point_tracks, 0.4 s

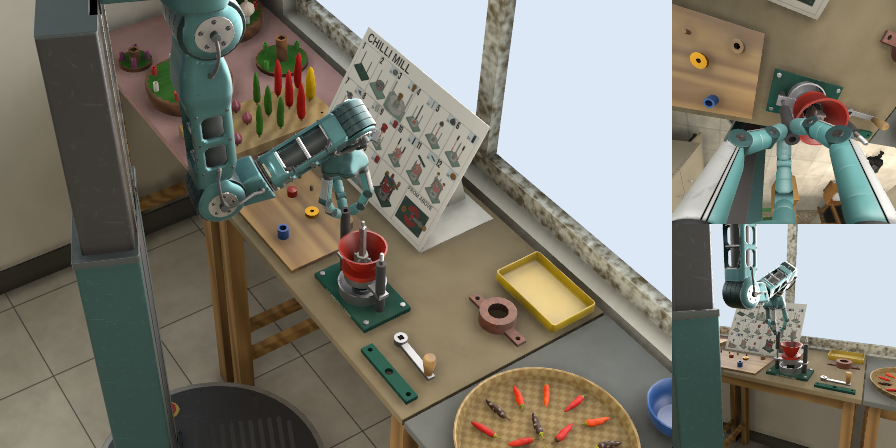R 15 -33 2113, 3 80 60, 31 56 -77, 9, tips 0 -4 151, 15 8 152, -15 9 152. Base. Camera 1590, 0 -73 -68
0: (340.8, 153.2, 2.041)
1: (340.4, 201.7, 2.124)
2: (345.1, 210.0, 2.101)
3: (0.000, -0.004, 0.151)
4: (0.015, 0.008, 0.152)
5: (-0.015, 0.009, 0.152)
base: (0.000, 0.000, 0.000)

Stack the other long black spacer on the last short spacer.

0: (338.3, 168.7, 2.064)
1: (339.1, 217.3, 2.144)
2: (344.0, 222.6, 2.129)
3: (0.000, -0.001, 0.149)
4: (0.007, 0.003, 0.148)
5: (-0.007, 0.004, 0.148)
